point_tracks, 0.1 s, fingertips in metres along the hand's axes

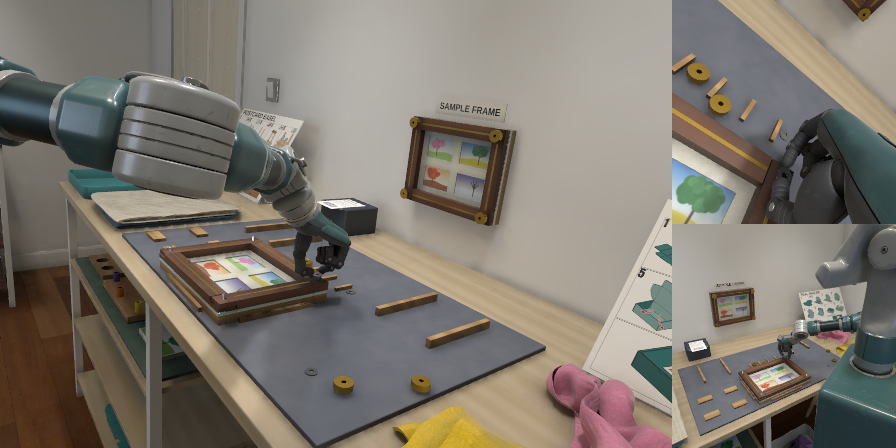R -33 96 886, -10 96 28, 79 -9 60, 5, tips 18 32 107, 19 59 108, 7 45 64, -10 42 58, -22 41 52. Base. Camera 1188, 10 -96 -27
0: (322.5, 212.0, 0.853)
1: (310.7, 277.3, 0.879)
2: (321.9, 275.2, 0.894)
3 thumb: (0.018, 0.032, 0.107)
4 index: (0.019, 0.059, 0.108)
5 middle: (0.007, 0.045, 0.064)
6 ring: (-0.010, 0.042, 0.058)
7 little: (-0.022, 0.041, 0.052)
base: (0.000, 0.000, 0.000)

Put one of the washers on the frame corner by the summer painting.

0: (322.8, 214.2, 0.854)
1: (312.1, 279.3, 0.881)
2: (321.2, 277.5, 0.893)
3 thumb: (0.018, 0.036, 0.105)
4 index: (0.019, 0.055, 0.106)
6 ring: (-0.010, 0.041, 0.058)
7 little: (-0.021, 0.041, 0.052)
